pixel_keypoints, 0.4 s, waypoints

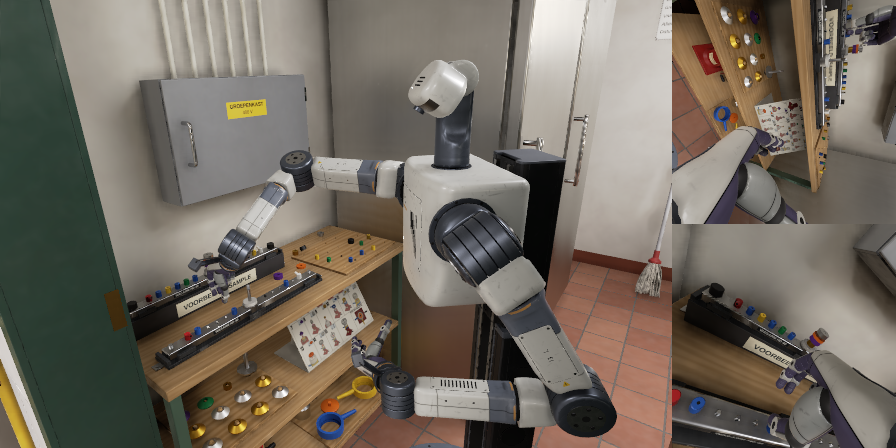R -325 199 1133, -4 90 43, -61 -36 70, 33, tips 14 23 124, 23 70 125, 7 71 125, -10 40 65, -21 39 59. L 90 276 1014, 22 -57 79, 63 -53 -56, 96, tips 15 12 123, 21 -106 124, 4 -106 125, -13 -107 122, -28 -104 102. Base. Camera 662, -4 -94 -34

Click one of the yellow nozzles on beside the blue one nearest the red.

R409515575414573575410563570t500500500i500500500m500500500r500500501l500500500 L526723500 B500500500
